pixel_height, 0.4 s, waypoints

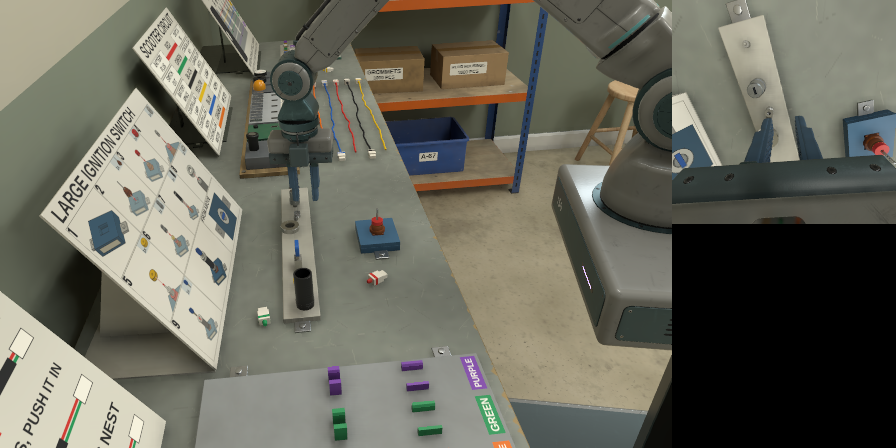R -77 503 887, 1 100 0, 100 -1 -5, 25. Base. Camera 567, -2 54 84, 100 4 0

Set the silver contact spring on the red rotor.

R296199045500503501500
